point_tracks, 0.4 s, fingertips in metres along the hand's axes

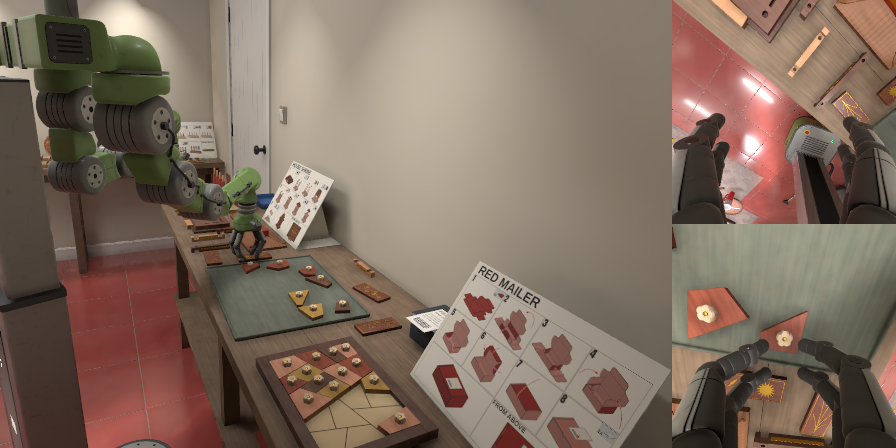R -298 102 1564, -4 95 31, -80 15 -58, 32, tips 19 -24 147, 18 24 146, -18 23 146, -18 -23 147. L -595 -116 1691, -5 95 30, 90 17 -40, 126, tips 18 74 147, 18 -74 147, -18 -74 147, -18 74 147. Base. Camera 640, 4 -95 -30
0: (246.3, 219.5, 1.527)
1: (253.8, 251.9, 1.579)
2: (239.9, 254.8, 1.549)
3 thumb: (0.019, -0.024, 0.147)
4 index: (0.018, 0.024, 0.146)
5 middle: (-0.018, 0.023, 0.146)
6 ring: (-0.018, -0.023, 0.147)
10: (170.1, 158.7, 1.654)
11: (187.5, 194.2, 1.661)
12: (157.2, 188.6, 1.720)
13 thumb: (0.018, 0.074, 0.147)
14 index: (0.018, -0.074, 0.147)
15 middle: (-0.018, -0.074, 0.147)
16 ring: (-0.018, 0.074, 0.147)
base: (0.000, 0.000, 0.000)

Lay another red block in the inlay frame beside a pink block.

0: (245.9, 222.4, 1.530)
1: (253.5, 254.6, 1.581)
2: (239.6, 257.6, 1.552)
4 index: (0.018, 0.023, 0.146)
5 middle: (-0.018, 0.023, 0.147)
10: (170.1, 158.7, 1.654)
11: (187.5, 194.3, 1.661)
12: (157.2, 188.5, 1.720)
